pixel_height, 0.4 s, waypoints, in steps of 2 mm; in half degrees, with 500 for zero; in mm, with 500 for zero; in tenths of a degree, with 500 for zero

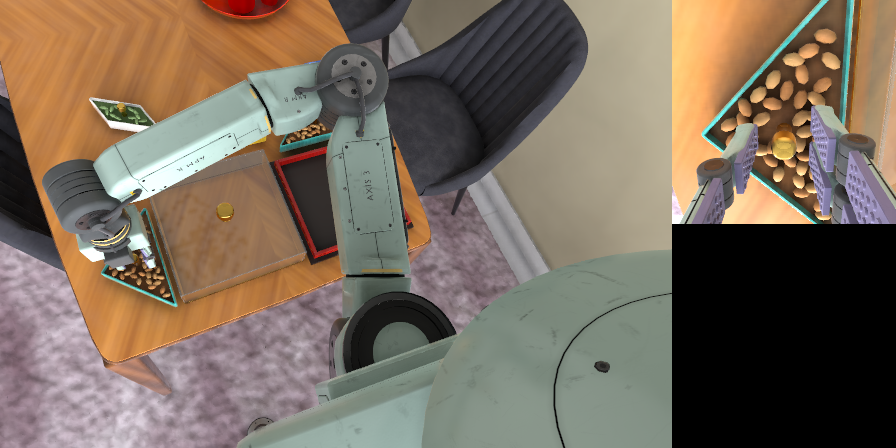R -215 753 224, 0 100 0, 93 0 38, 35. Base. Camera 1544, 18 91 38, 98 -19 0

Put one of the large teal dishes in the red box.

R132257395500500500465 B500500500
